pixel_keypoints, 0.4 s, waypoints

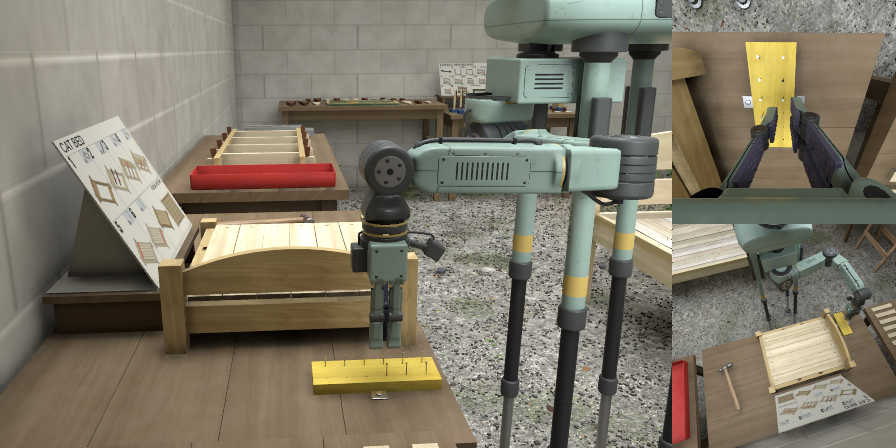R 70 159 944, 1 97 26, 7 26 -96, 16. Base. Camera 489, -1 -96 -26

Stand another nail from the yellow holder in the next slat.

R546594516
